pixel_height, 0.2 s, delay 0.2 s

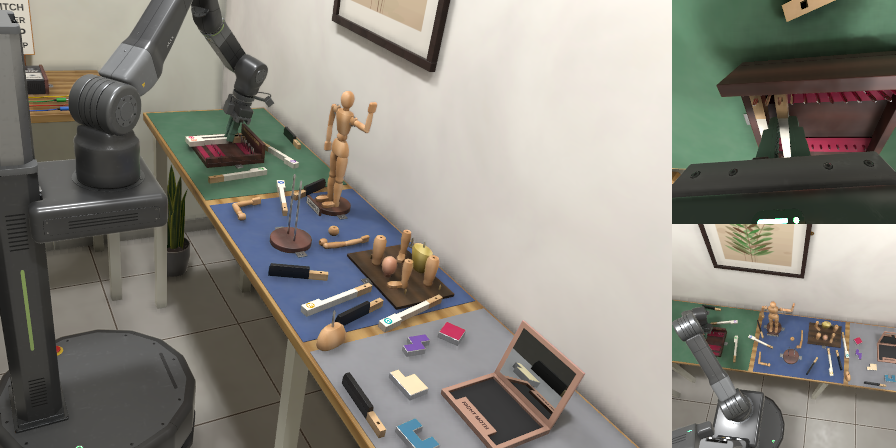R -239 759 1862, -26 97 -2, 46 10 -88, 12. Base. Camera 799, 6 48 87, 99 -13 0

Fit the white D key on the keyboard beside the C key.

R228135040500500500515 B500500500
